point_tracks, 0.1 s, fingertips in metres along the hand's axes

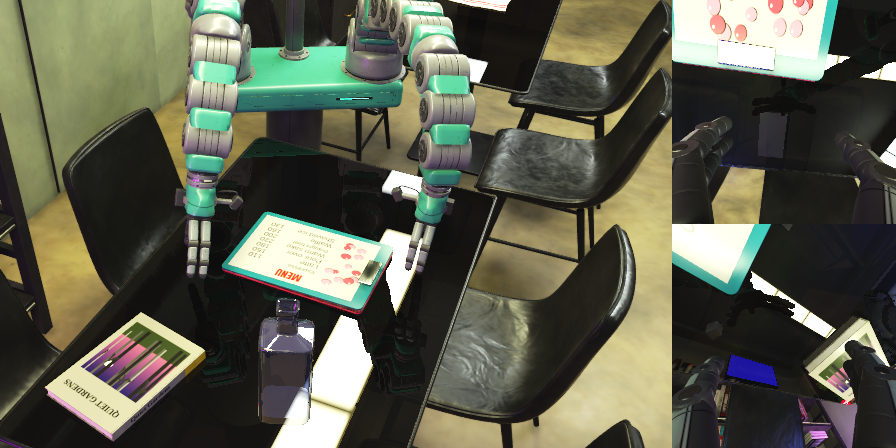R -284 59 1476, -18 92 34, 28 38 -88, 126, tips 0 -75 145, 12 74 147, -12 74 146. L 179 46 1561, -11 77 63, 29 -58 76, 113, tips 0 66 145, 12 -64 147, -12 -65 147. Camera 1065, 6 -79 -62
0: (199.0, 196.2, 1.435)
1: (187.9, 237.9, 1.540)
2: (196.1, 268.9, 1.412)
3 thumb: (0.000, -0.075, 0.145)
4 index: (0.012, 0.074, 0.147)
5 middle: (-0.012, 0.074, 0.146)
10: (431.6, 199.7, 1.486)
11: (426.7, 226.5, 1.612)
12: (413.5, 264.6, 1.511)
13 thumb: (0.000, 0.066, 0.145)
14 index: (0.012, -0.064, 0.147)
15 middle: (-0.012, -0.065, 0.147)

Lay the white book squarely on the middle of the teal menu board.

0: (191.5, 209.5, 1.403)
1: (170.6, 253.3, 1.496)
2: (190.5, 283.8, 1.375)
10: (438.7, 193.2, 1.491)
11: (434.1, 220.3, 1.617)
12: (421.3, 258.2, 1.516)
